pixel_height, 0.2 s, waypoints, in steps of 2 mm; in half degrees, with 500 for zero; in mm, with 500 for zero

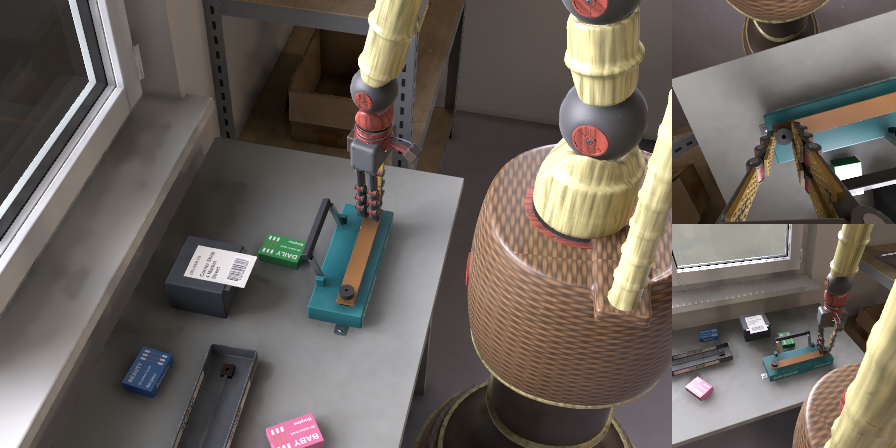R 53 1271 1264, 0 100 0, -47 0 -88, 25. Camera 2098, -1 72 69, 100 1 0

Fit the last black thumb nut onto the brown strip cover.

R372203413500559500495
